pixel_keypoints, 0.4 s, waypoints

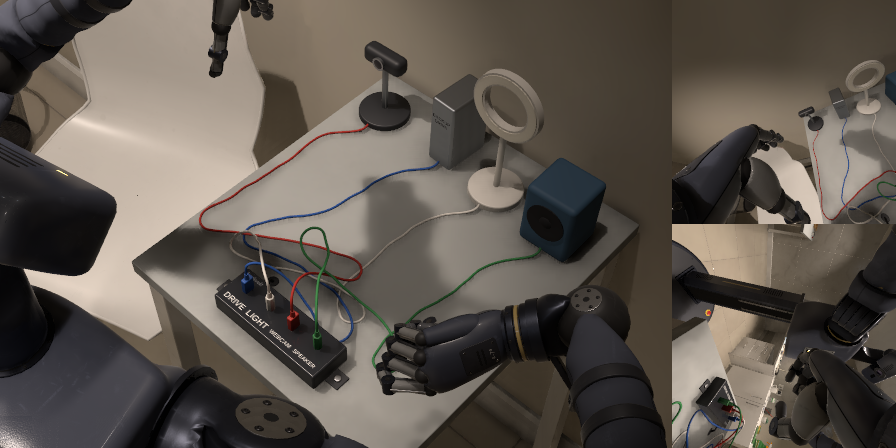R 66 137 1084, -64 -15 75, -70 52 -49, 17, tips 17 25 107, 17 69 108, 7 44 74, -10 40 65, -21 39 59. L -116 -225 1177, 2 64 77, -43 70 -57, 96, tips 15 12 123, 21 -106 124, 4 -106 125, -13 -107 122, -28 -104 102. Camera 1090, -2 -64 -77

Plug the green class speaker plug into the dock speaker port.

R641725499570671498551696500t500500500i500500500m500500500r500500500l500500499 L394117500
